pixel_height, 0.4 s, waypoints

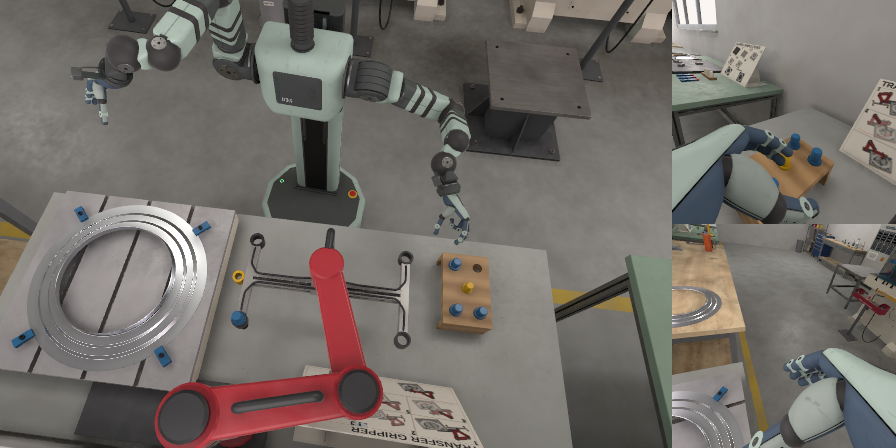R -540 721 655, -35 82 -45, -61 16 77, 81, tips 13 -10 103, 18 89 104, 3 90 105, -11 90 102. L 339 991 468, -40 56 -73, -88 -1 47, 48, tips 13 -9 105, 20 -69 106, 6 -70 105, -8 -34 55. Base. Camera 1201, 2 89 45, 100 -3 0

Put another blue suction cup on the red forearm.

R096109480 L464247135500496499499t500500500i500500500m500501500r500500500 B500500500
